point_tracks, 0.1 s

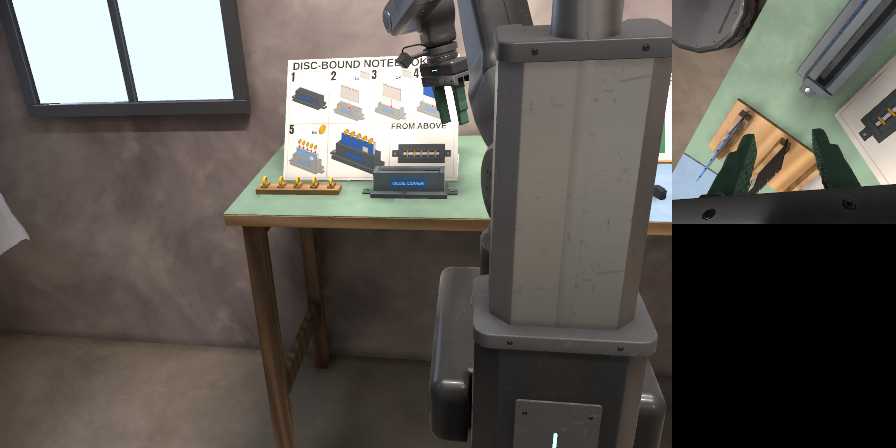R 247 -222 1312, 25 92 31, -46 -17 87, 49. Base. Camera 551, -7 -90 -42
0: (441.8, 59.8, 1.275)
1: (463.5, 117.3, 1.282)
2: (442.9, 116.6, 1.342)
base: (0.000, 0.000, 0.000)

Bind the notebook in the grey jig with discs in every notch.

0: (463.7, 57.1, 1.282)
1: (478.5, 116.3, 1.292)
2: (463.4, 112.9, 1.352)
